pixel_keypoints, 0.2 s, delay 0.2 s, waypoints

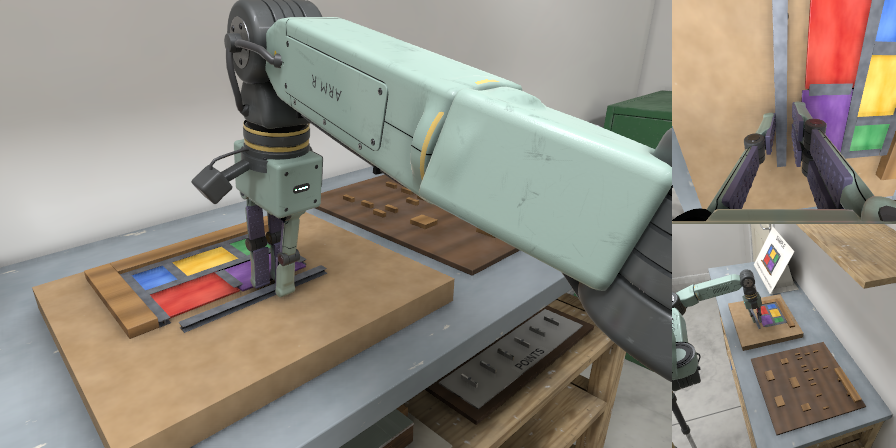R -65 56 548, -5 88 47, -63 -40 67, 18. Base. Camera 313, -3 -92 -39

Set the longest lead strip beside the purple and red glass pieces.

R434421512442577519425552517 B500500500
